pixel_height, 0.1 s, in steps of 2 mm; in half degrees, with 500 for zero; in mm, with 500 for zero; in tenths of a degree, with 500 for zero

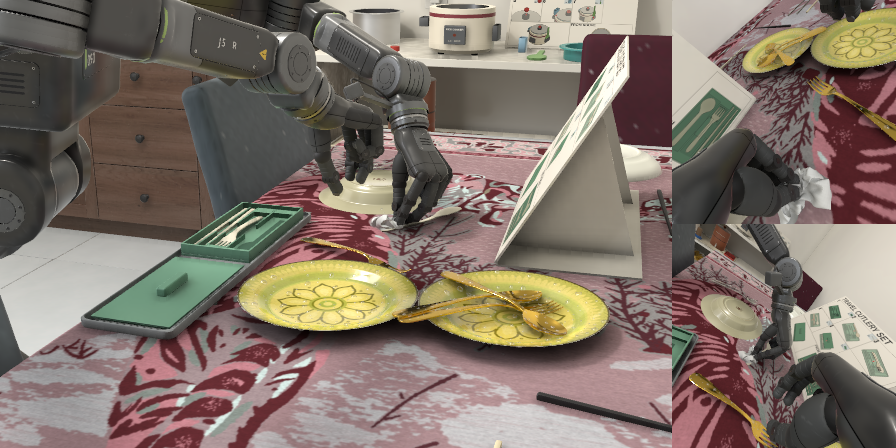R 10 319 1133, 13 98 16, 62 -21 75, 24, tips 15 27 125, 24 66 126, 6 66 125, -10 41 66, -22 39 60. L 100 432 1306, -23 97 -3, -54 -10 84, 0, tips 18 -39 125, 25 -50 125, 5 -42 122, -10 -43 56, -22 -42 51. Base. Camera 1197, 0 32 95, 100 1 0

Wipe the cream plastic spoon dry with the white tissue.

R345177439500500500499t500500500m501500500r500500500l500500500 L395220382500500500500t498488496i498506498m501499501r500501502l501501502 B500500500
